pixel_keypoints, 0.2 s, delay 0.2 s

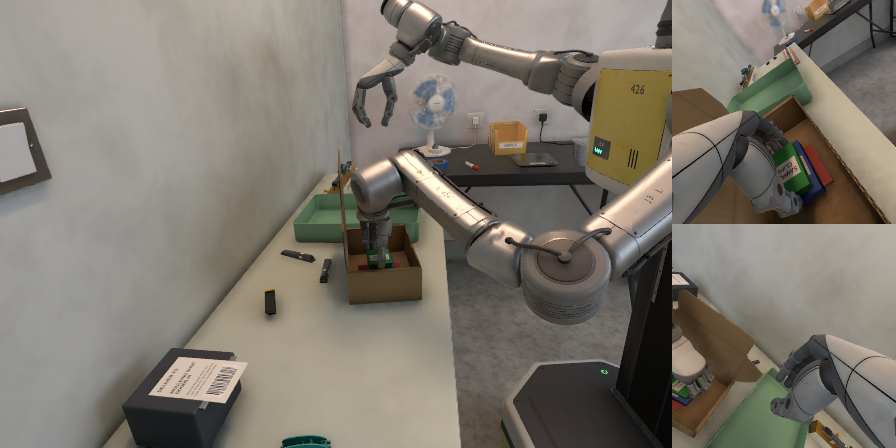R 98 -252 996, 6 92 38, -100 5 3, 24, tips 15 31 135, 25 71 135, 6 71 135, -11 72 131. L 102 70 931, 9 92 39, 3 39 -92, 71, tips 11 -6 134, 25 -94 135, 7 -94 135, -11 -94 131. Base. Camera 1257, -9 -92 -38

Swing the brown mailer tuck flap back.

R525267401527354407511352404t500500500i500500500m500500500r500500500 L546465485552556484544520502t499510500i500488500m500488500r500488500 B500500500
